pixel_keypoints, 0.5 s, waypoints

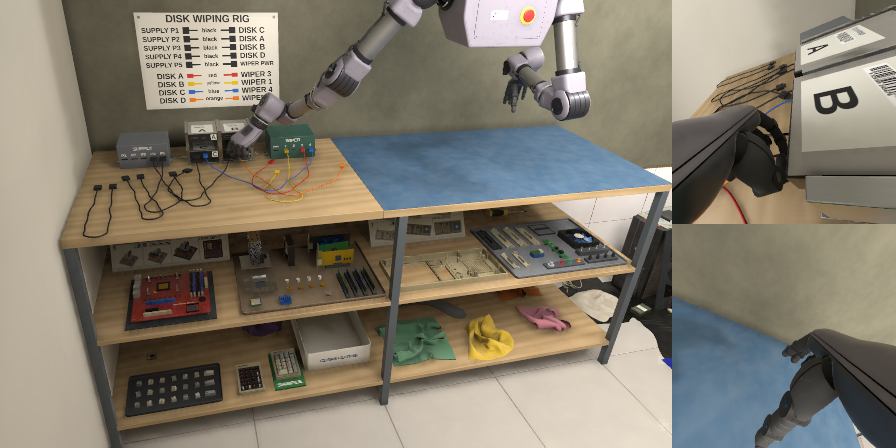R 679 -462 2064, -3 88 47, 9 -47 88, 96, tips 15 -12 123, 26 105 124, 5 106 125, -16 106 122, -40 102 103. L -345 -238 1914, -15 77 62, 77 -30 56, 0, tips 15 -45 108, 22 -56 110, 5 -45 64, -12 -43 57, -28 -40 52. Base. Camera 736, 3 -88 -47

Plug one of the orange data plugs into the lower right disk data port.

R678275501675328501669315501 L405354506407395508401398505t501493496i499510495m500500500r500500500l500500500 B500500500
